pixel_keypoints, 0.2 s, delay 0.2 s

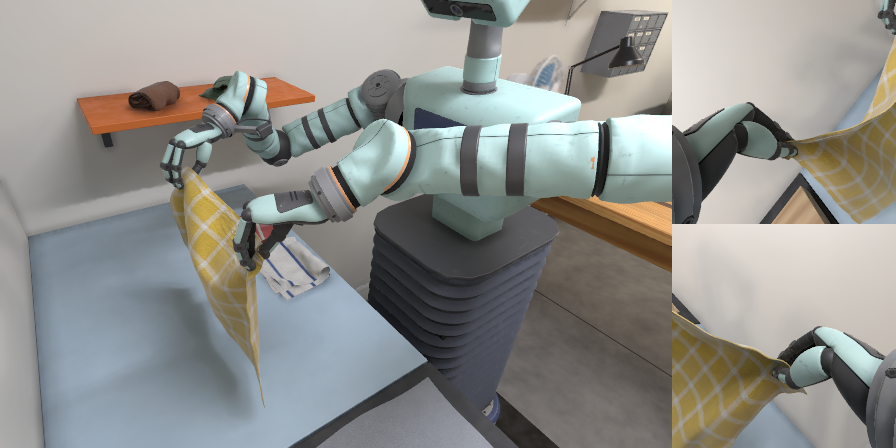R -265 -71 700, -26 95 17, -61 -2 -79, 0, tips 13 36 103, 17 47 104, 4 47 104. L -102 41 492, -41 78 47, 88 20 44, 0, tips 12 -33 106, 17 -42 105, 4 -40 106. Base. Camera 1414, 3 -84 -53

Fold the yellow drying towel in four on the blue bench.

R362335500t501506498i500495498m500499499 L451426500t502484494i500510496m500505497 B500500500
